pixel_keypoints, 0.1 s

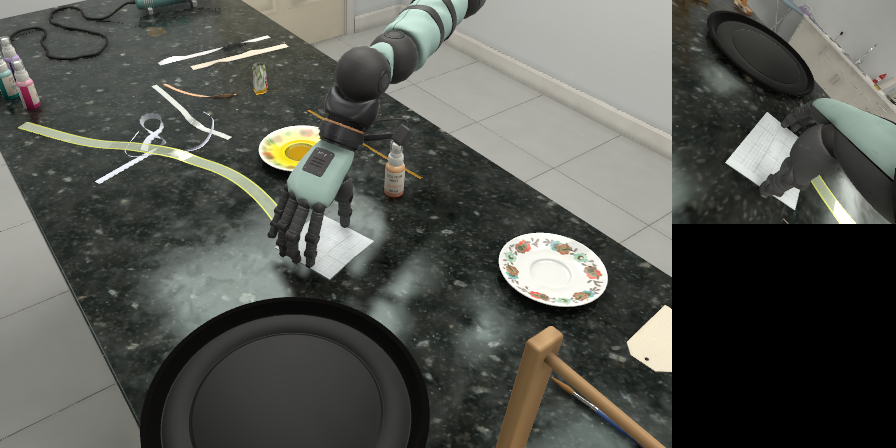R -15 18 922, 0 76 64, -57 53 -62, 88, tips 16 -1 126, 25 99 125, 5 105 125, -16 106 122, -40 102 103. Base. Camera 624, -1 -76 -65

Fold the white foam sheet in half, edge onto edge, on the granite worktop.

R488418502510488503466549500t499496499i500500500m500496501r500500500 B500500500
